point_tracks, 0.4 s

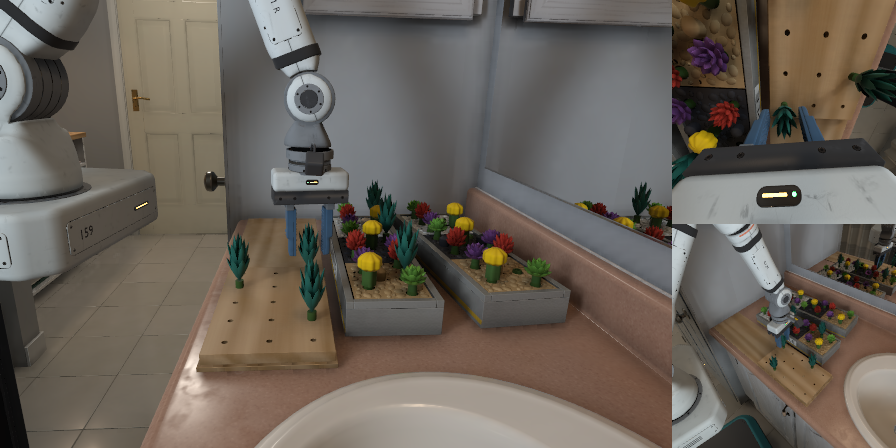R -42 35 722, -3 96 29, -98 4 -21, 41. Base. Camera 302, 2 -96 -28
0: (308.7, 169.1, 0.688)
1: (327.0, 244.4, 0.728)
2: (288.4, 246.2, 0.716)
base: (0.000, 0.000, 0.000)

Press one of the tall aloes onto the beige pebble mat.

0: (308.6, 175.0, 0.690)
1: (327.1, 249.7, 0.731)
2: (288.5, 251.7, 0.718)
